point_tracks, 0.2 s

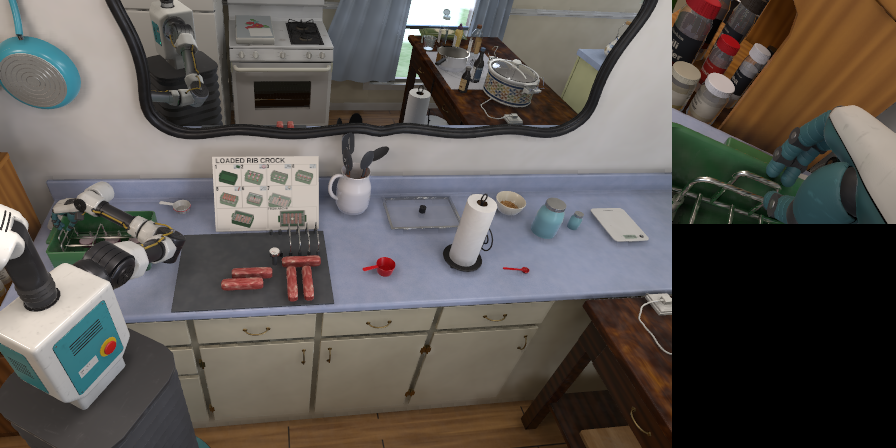R -971 10 1655, -37 69 62, -93 -32 -20, 10, tips 15 34 125, 24 59 125, 6 59 125, -10 41 66, -22 39 59. Base. Camera 1312, 7 -74 -66
0: (64.2, 201.5, 1.581)
1: (68.2, 227.0, 1.658)
2: (59.5, 224.3, 1.652)
3: (0.015, 0.034, 0.125)
4: (0.024, 0.059, 0.125)
5: (0.006, 0.059, 0.125)
6: (-0.010, 0.041, 0.066)
7: (-0.022, 0.039, 0.059)
base: (0.000, 0.000, 0.000)

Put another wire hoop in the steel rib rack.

0: (66.3, 194.7, 1.571)
1: (71.0, 221.0, 1.648)
2: (62.1, 218.7, 1.642)
7: (-0.021, 0.039, 0.060)
